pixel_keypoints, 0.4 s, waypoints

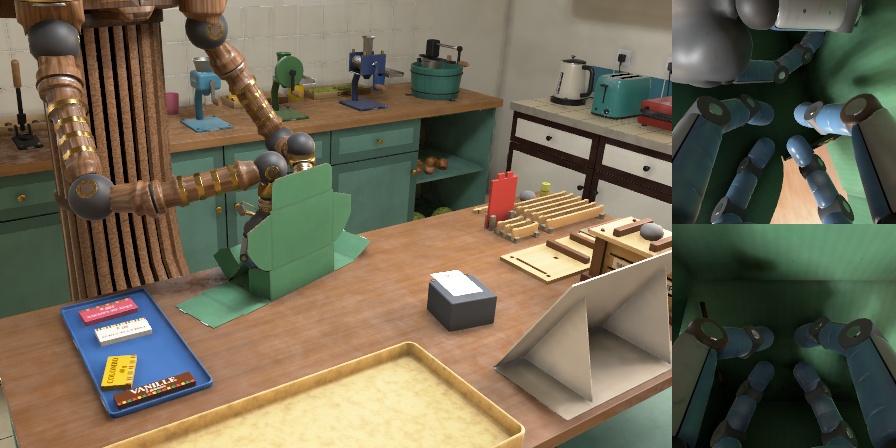R -165 126 1705, -3 92 39, 100 0 7, 37, tips 0 -28 179, 29 -1 179, 0 28 179, -28 -1 179. L -62 31 1736, 14 88 -46, -81 36 45, 37, tips 0 28 179, 28 0 179, 0 -28 179, -19 -1 175. Base. Camera 807, 2 -92 -39

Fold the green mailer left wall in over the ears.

R423468485413534489442531488t500491500i508501500m500508500r492501500 L471463501469526500483517502t500500500i500500500m500500499r471510509 B500500500
